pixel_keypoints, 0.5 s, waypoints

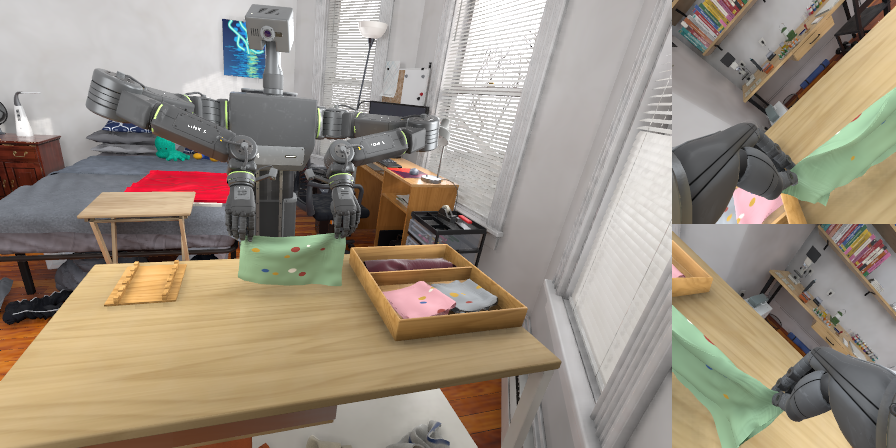R -210 29 793, -10 93 36, 25 38 -89, 0, tips 13 36 103, 19 44 106, 3 39 105, -10 38 102, -23 40 92. L 7 24 852, -7 93 37, -25 -38 89, 0, tips 13 -32 104, 18 -43 106, 3 -43 106, -11 -38 102, -23 -40 92. Base. Camera 499, 8 -93 -37

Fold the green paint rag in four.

R411441523410510520410514521t505535476i495473485m502490494r500500500l500500500 L503443521500507521502512521t506463476i496526485m501513492r500500500l500500500 B500500500
